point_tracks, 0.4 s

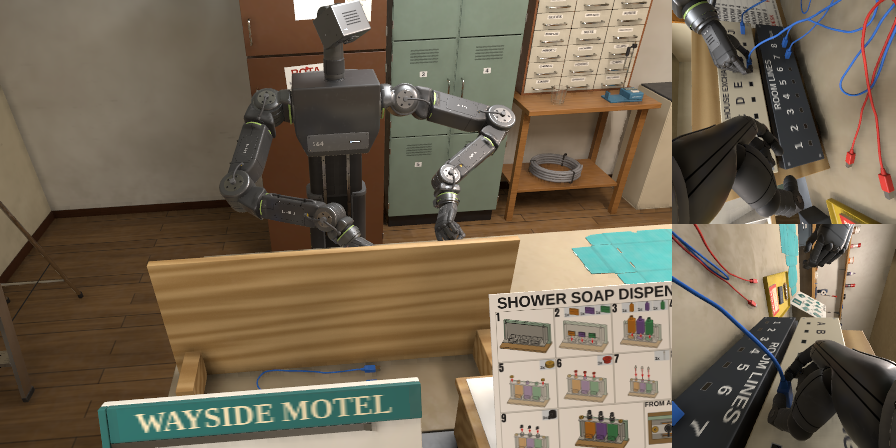R 100 145 1292, 11 98 -19, 99 -11 1, 4, tips 14 26 91, 15 49 92, 6 37 53, -8 36 47, -18 35 43. L 339 60 1415, 53 84 -8, 72 -40 57, 16, tips 14 -19 91, 14 -60 91, 5 -37 63, -8 -34 55, -18 -33 50. Base. Camera 1019, -4 -84 -54
0: (368.4, 233.6, 1.315)
1: (369.5, 280.1, 1.292)
2: (379.0, 279.0, 1.292)
3: (0.014, 0.026, 0.091)
4: (0.015, 0.049, 0.092)
5: (0.006, 0.037, 0.053)
6: (-0.008, 0.036, 0.047)
7: (-0.018, 0.035, 0.043)
10: (432.4, 208.6, 1.424)
11: (459.6, 241.8, 1.425)
12: (452.1, 247.3, 1.404)
13: (0.014, -0.019, 0.091)
14: (0.014, -0.060, 0.091)
15: (0.005, -0.037, 0.063)
16: (-0.008, -0.034, 0.055)
17: (-0.018, -0.033, 0.050)
base: (0.000, 0.000, 0.000)

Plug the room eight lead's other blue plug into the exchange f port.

0: (368.4, 233.9, 1.314)
1: (368.4, 280.5, 1.291)
2: (380.1, 279.2, 1.291)
3: (0.014, 0.022, 0.091)
4: (0.015, 0.053, 0.093)
6: (-0.008, 0.036, 0.046)
10: (432.4, 208.7, 1.423)
11: (459.6, 241.9, 1.425)
12: (452.1, 247.5, 1.404)
17: (-0.017, -0.032, 0.050)
